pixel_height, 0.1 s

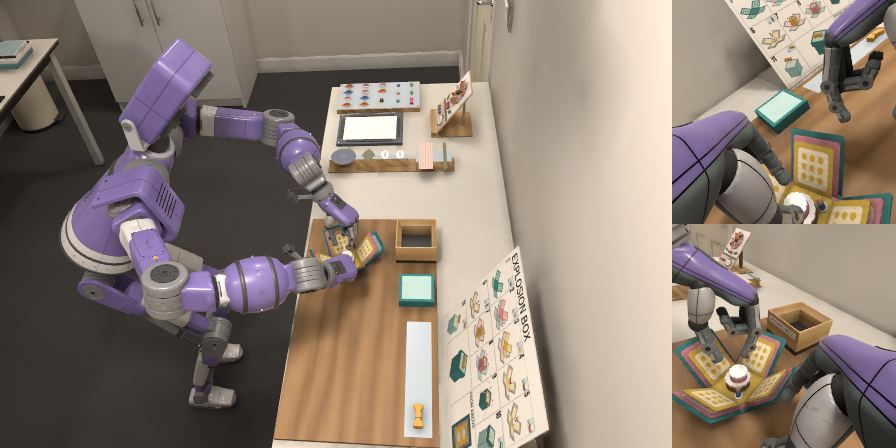R -117 1170 979, -20 91 37, 88 0 48, 24, tips 15 20 124, 15 74 125, 6 43 74, -10 40 66. L -99 1182 1100, -7 98 -17, -91 0 41, 12, tips 15 -27 124, 15 -66 126, 6 -44 74, -10 -40 66. Base. Camera 1269, -7 71 70, 100 10 0

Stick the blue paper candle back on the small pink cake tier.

R333275098500500500499t499500500i500499500m500500500r500500500 L340246087513503494501t500500500i500500500m500500501r500501499
